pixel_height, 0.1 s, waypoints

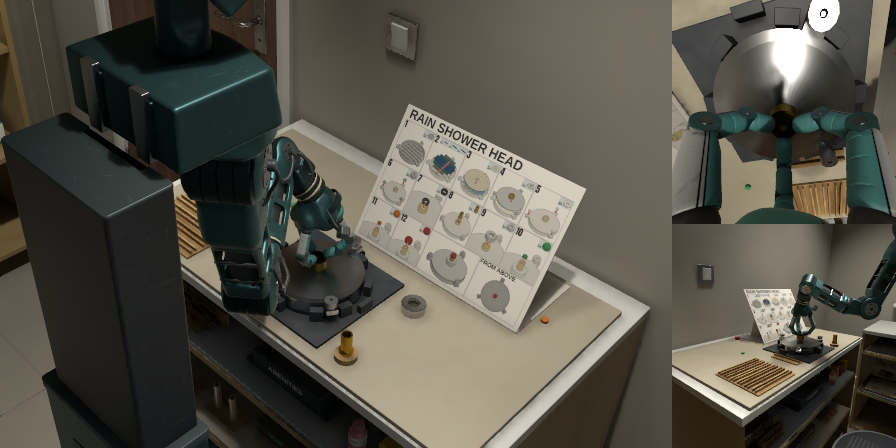R -4 1085 1302, 2 100 -1, -100 2 -5, 22, tips 0 -20 137, 17 10 137, -16 9 136. Base. Camera 1171, 2 61 79, 100 -3 0

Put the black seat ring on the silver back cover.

R316257084500500500485t500503498i495496497m505496497 B500500500
